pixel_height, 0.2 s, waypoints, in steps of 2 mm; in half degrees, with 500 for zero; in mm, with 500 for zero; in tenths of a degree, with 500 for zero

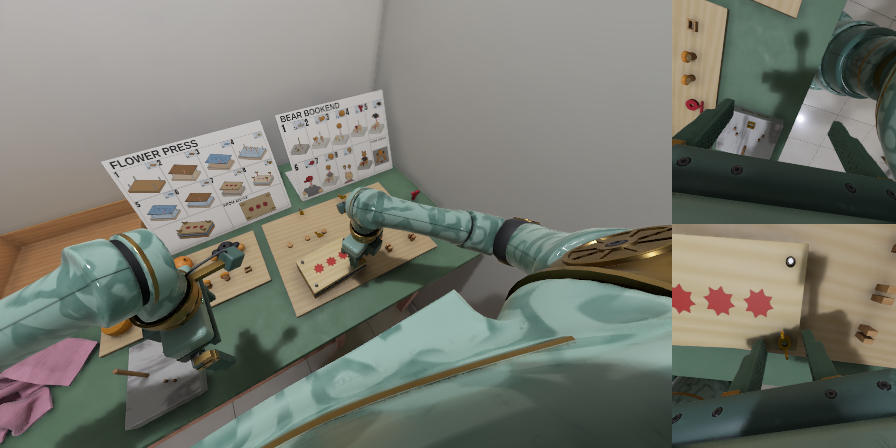R 66 547 307, 0 100 1, 65 -1 76, 42. L -203 408 94, 0 100 0, 55 0 -84, 110. Base. Camera 1441, 0 79 61, 100 0 0

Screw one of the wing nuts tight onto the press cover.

R359256447500477500500 L216326516 B500500500
